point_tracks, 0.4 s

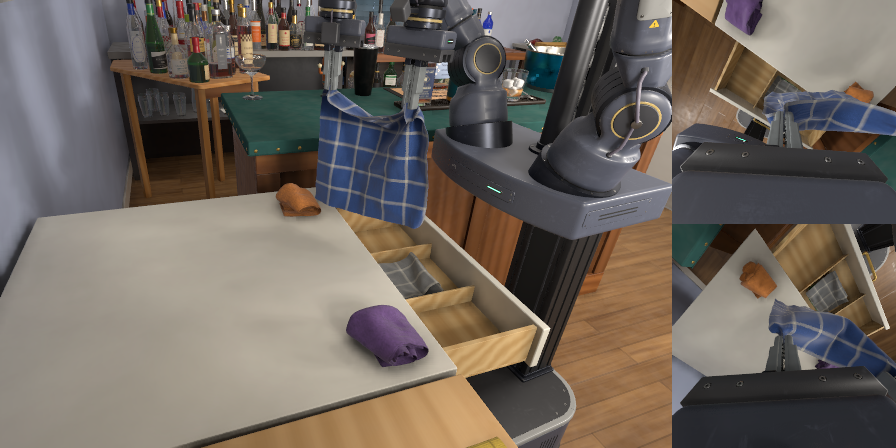R -10 -286 887, -8 89 44, 97 17 -17, 2. L 133 -220 783, -9 89 44, -76 -35 55, 2. Base. Camera 1301, 4 -87 -49
0: (334.8, 17.4, 0.834)
1: (325.1, 81.8, 0.888)
2: (335.5, 83.0, 0.885)
10: (421.0, 27.9, 0.730)
11: (404.1, 99.5, 0.789)
12: (414.4, 101.8, 0.777)
base: (0.000, 0.000, 0.000)

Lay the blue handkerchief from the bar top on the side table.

0: (335.3, 37.0, 0.853)
1: (326.6, 99.3, 0.904)
2: (336.6, 100.3, 0.900)
10: (421.8, 49.8, 0.745)
11: (405.1, 118.6, 0.803)
12: (414.3, 121.0, 0.791)
